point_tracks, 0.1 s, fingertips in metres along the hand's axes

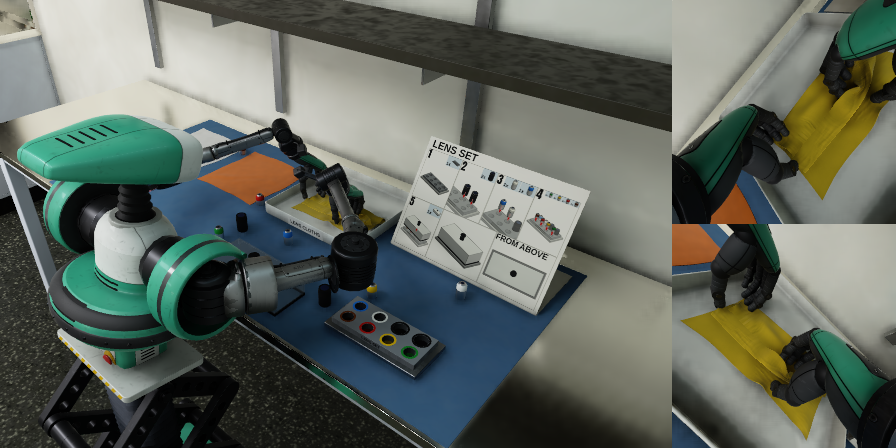R 13 -24 1634, -3 79 62, 43 -55 72, 34, tips 16 25 124, 21 72 125, 4 75 125, -13 72 122, -28 74 110. L -66 -91 1727, -7 91 42, -89 13 -44, 40, tips 15 -19 124, 21 -74 126, 4 -74 125, -13 -75 122, -28 -77 109. Base. Camera 906, 0 -83 -55
0: (341.3, 179.2, 1.560)
1: (335.5, 219.7, 1.615)
2: (343.6, 209.5, 1.654)
3 thumb: (0.016, 0.025, 0.124)
4 index: (0.021, 0.072, 0.125)
5 middle: (0.004, 0.075, 0.125)
6 ring: (-0.013, 0.072, 0.122)
7 little: (-0.028, 0.074, 0.110)
10: (315.4, 154.2, 1.677)
11: (303.8, 193.6, 1.714)
12: (322.0, 191.5, 1.740)
13 thumb: (0.015, -0.019, 0.124)
14 index: (0.021, -0.074, 0.126)
15 middle: (0.004, -0.074, 0.125)
16 ring: (-0.013, -0.075, 0.122)
17 little: (-0.028, -0.077, 0.109)
base: (0.000, 0.000, 0.000)

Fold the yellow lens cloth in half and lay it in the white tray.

0: (341.1, 180.0, 1.560)
1: (335.4, 220.3, 1.615)
2: (343.2, 210.4, 1.652)
3 thumb: (0.016, 0.027, 0.124)
4 index: (0.021, 0.071, 0.126)
5 middle: (0.004, 0.074, 0.125)
6 ring: (-0.013, 0.068, 0.122)
7 little: (-0.028, 0.070, 0.110)
10: (315.6, 155.1, 1.680)
11: (303.5, 194.5, 1.715)
12: (322.2, 192.4, 1.743)
13 thumb: (0.014, -0.019, 0.124)
14 index: (0.021, -0.075, 0.126)
15 middle: (0.004, -0.078, 0.126)
16 ring: (-0.013, -0.076, 0.122)
17 little: (-0.028, -0.076, 0.109)
